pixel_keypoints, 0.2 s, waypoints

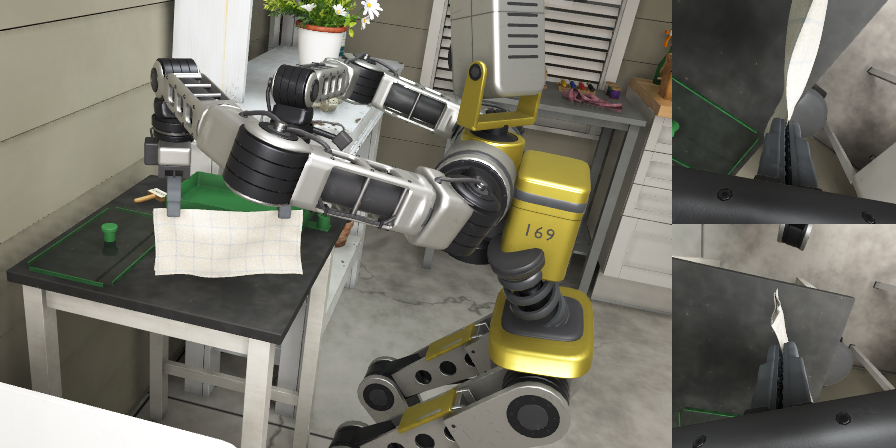R -87 -24 1100, -11 90 41, 21 43 -88, 2. L -261 -26 1056, -12 90 42, 21 44 -88, 2. Base. Camera 609, 12 -90 -41

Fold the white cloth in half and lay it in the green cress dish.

R456369490448469488451475492 L336368473336480476335473472
